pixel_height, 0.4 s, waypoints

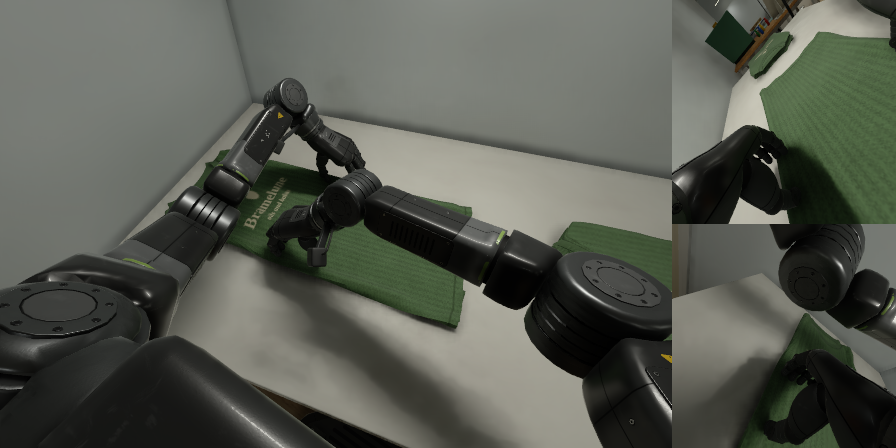R -93 532 342, -3 100 0, -94 -3 35, 67, tips 15 6 124, 21 88 125, 4 88 125, -13 88 121, -27 90 109. L -7 532 557, 6 99 8, -94 3 34, 51, tips 15 -17 125, 21 -82 126, 4 -84 126, -12 -82 122, -27 -84 109. Base. Head 31 49. Camera 558, -2 78 62, 100 3 0

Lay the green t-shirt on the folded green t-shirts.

R296256020500500500501t500500500i500500500m500500500r500500500l500500500 L338181019500500500495t500500499i500504499m500506500r500509500l500508500
